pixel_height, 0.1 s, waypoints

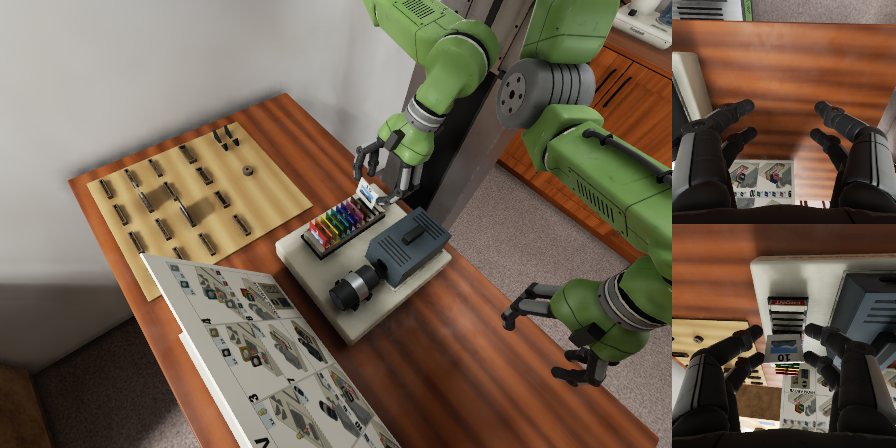R 116 481 408, -30 95 -10, 62 11 -78, 46, tips 19 -31 146, 18 31 147, -18 31 147, -18 -32 147. L 339 472 123, 0 100 0, 62 0 -78, 67, tips 18 41 146, 18 -41 146, -18 -41 146, -18 41 146. Base. Camera 623, 7 83 55, 100 -8 0

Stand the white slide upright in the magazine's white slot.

R374188128499500499499t500500500i500500499m500498500r500504500 L540338151500500499501t500500500i500499500m500499500r500500500 B500500500
